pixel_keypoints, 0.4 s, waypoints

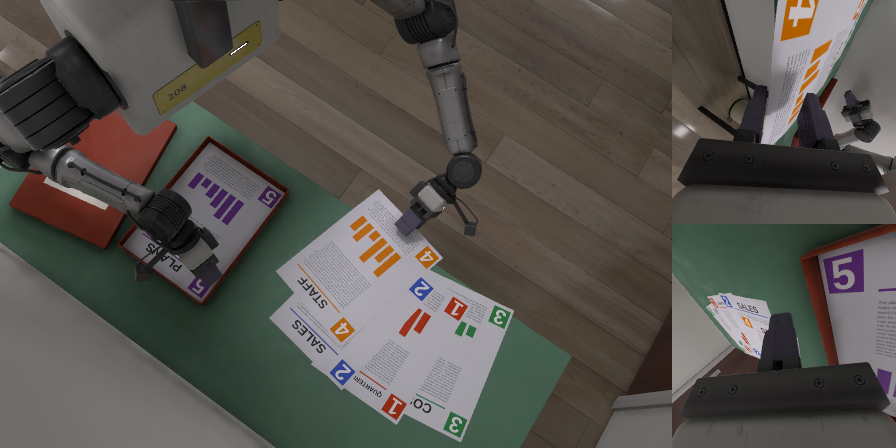R -247 103 1314, 36 69 63, -56 -38 74, 0. L 155 4 1451, -67 68 30, -35 6 -93, 36. Base. Camera 2161, 6 -31 -95

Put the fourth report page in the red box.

R344515500378581498373572502 L609444500568502512571501489 B499500500
